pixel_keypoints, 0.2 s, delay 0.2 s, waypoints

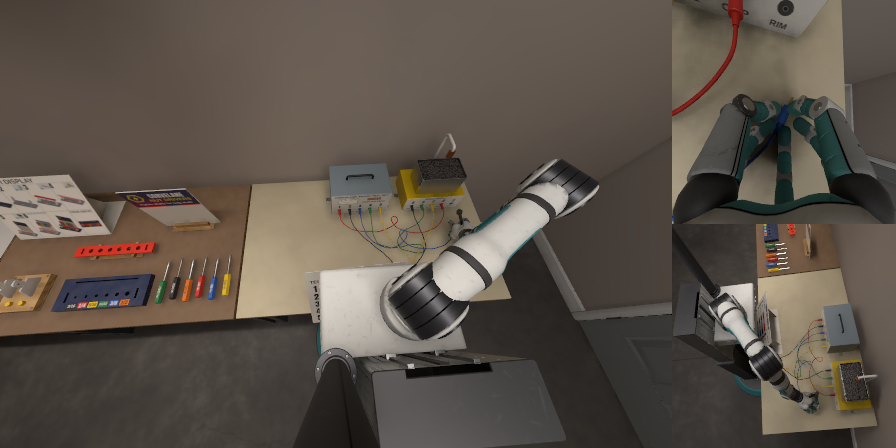R 588 18 1080, 29 -20 94, 76 64 -10, 23, tips 0 -20 146, 19 -6 147, 12 16 147, -10 15 146, -17 -6 146. Base. Camera 1792, 0 -45 -89

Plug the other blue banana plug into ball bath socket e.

R626513501618502500623507502t500508500i492503500m495494500r501498501l502502501 B500500500
